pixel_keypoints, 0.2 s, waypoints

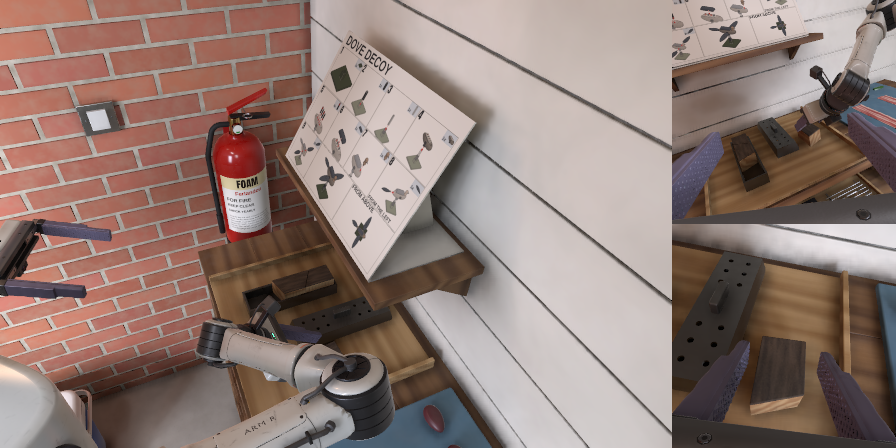R -28 266 968, 67 27 69, 46 58 -67, 70. L -444 68 846, 98 11 16, 4 67 -74, 128. Camera 901, 2 -76 -64

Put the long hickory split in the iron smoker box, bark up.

R446686513480670512499718513 L186544500
